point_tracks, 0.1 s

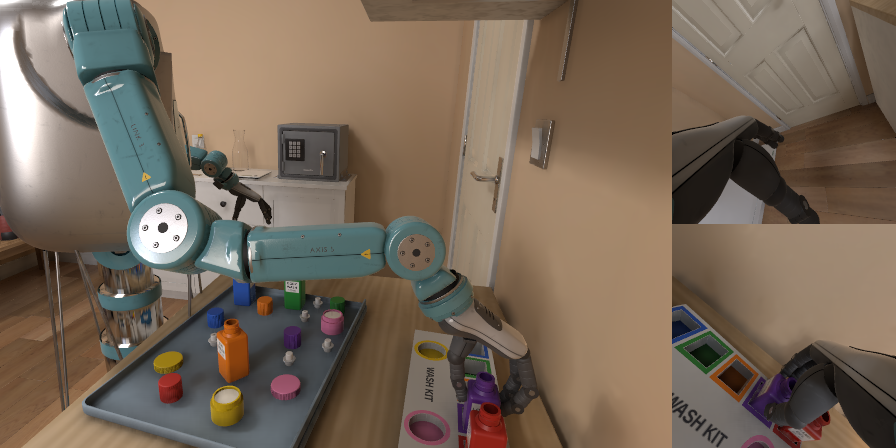R 189 219 506, -2 96 28, 97 9 -24, 33, tips 15 22 124, 21 69 126, 4 70 125. L -284 -7 1326, -2 96 28, -93 9 -37, 96, tips 15 12 123, 21 -106 124, 4 -106 125. Base. Camera 419, 2 -96 -28
0: (496.1, 310.1, 0.472)
1: (461.6, 390.4, 0.512)
2: (505.1, 398.5, 0.500)
3: (0.015, 0.022, 0.124)
4: (0.021, 0.069, 0.126)
5: (0.004, 0.070, 0.125)
10: (248.6, 185.7, 1.292)
11: (232.3, 222.5, 1.305)
12: (267.2, 219.6, 1.347)
13: (0.015, 0.012, 0.123)
14: (0.021, -0.106, 0.124)
15: (0.004, -0.106, 0.125)
base: (0.000, 0.000, 0.000)

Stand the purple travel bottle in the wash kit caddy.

0: (495.8, 311.4, 0.473)
1: (467.4, 392.6, 0.511)
2: (498.5, 398.4, 0.502)
3: (0.015, 0.032, 0.122)
4: (0.021, 0.063, 0.124)
5: (0.004, 0.066, 0.124)
